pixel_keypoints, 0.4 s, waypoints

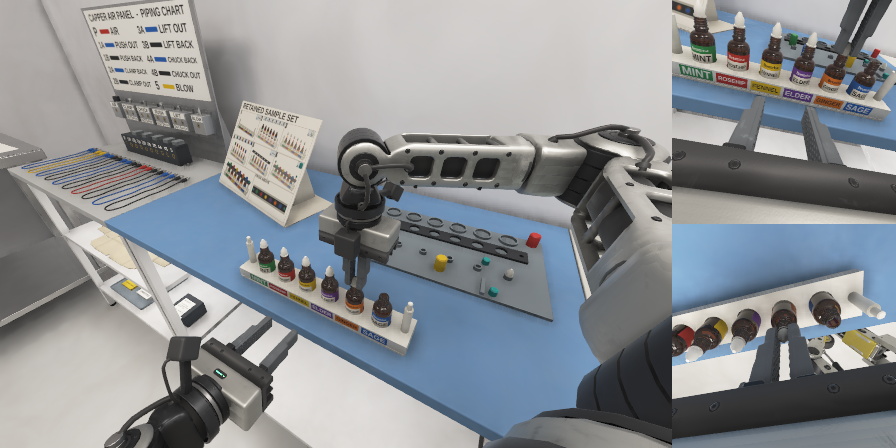R 33 91 452, 0 84 55, 86 28 -42, 11. L -92 171 428, 49 -32 81, 87 27 -41, 41. Base. Camera 422, 0 -84 -55

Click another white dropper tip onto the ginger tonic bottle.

R522489500507573506531587494 L377754500 B500500500
